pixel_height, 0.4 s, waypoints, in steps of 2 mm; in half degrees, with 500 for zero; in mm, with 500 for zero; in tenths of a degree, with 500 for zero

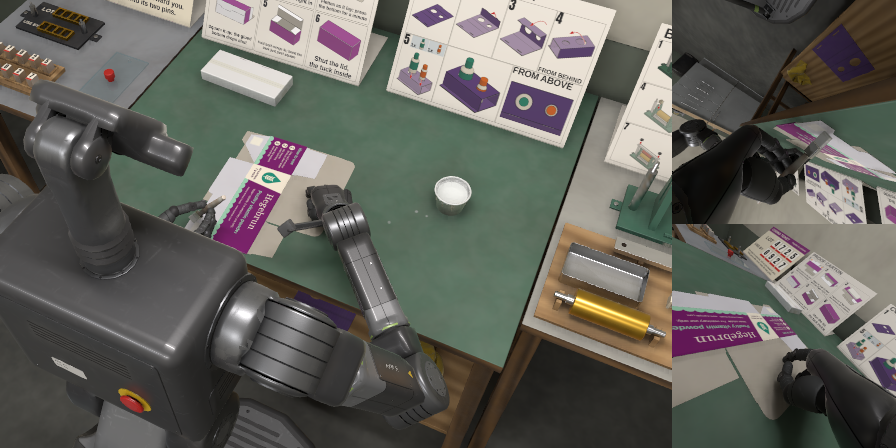R -17 1181 871, -9 98 19, -15 -20 97, 0, tips 32 78 95, 29 110 121, 5 40 64, -10 38 59, -22 37 54. L -236 1099 831, 71 -1 71, -54 -64 54, 8, tips 15 -34 124, 21 -58 125, 4 -56 125, -13 -51 121, -28 -54 109. Base. Camera 1976, 1 81 59, 100 -1 0

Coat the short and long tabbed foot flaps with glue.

R319221396499500500500t500500501i500495502m500500500r500500500l500500500 L205212437500500500492t501488496i500507498m500506497r500500500 B500500500
